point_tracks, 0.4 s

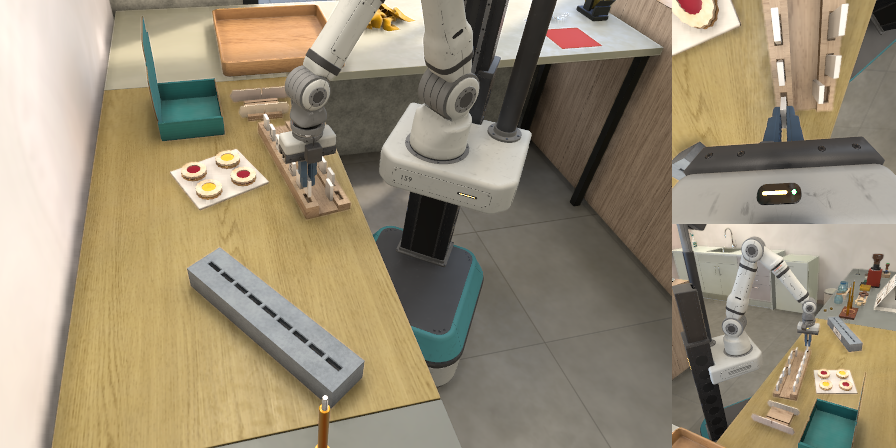R -63 -97 1170, -4 73 68, 92 -24 31, 7. Base. Camera 1612, 4 -73 -68
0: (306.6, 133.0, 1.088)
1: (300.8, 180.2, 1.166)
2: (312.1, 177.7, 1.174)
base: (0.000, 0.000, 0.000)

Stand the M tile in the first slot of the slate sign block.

0: (309.0, 123.0, 1.004)
1: (304.7, 174.3, 1.083)
2: (313.8, 171.9, 1.090)
